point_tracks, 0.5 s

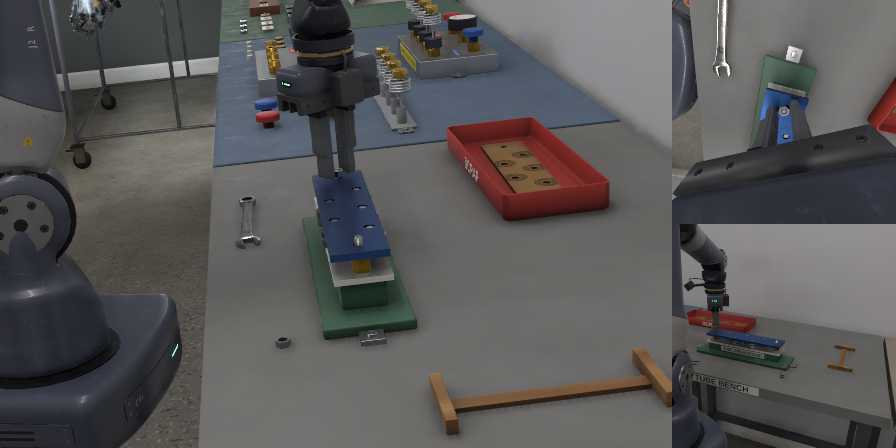R 0 -69 1280, 10 93 34, 79 -28 54, 19. Base. Camera 454, -9 -94 -34
0: (325.0, 60.8, 1.239)
1: (321.7, 167.5, 1.269)
2: (348.6, 159.0, 1.291)
base: (0.000, 0.000, 0.000)

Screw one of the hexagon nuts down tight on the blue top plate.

0: (324.8, 60.7, 1.239)
1: (337.6, 167.8, 1.262)
2: (332.4, 158.5, 1.299)
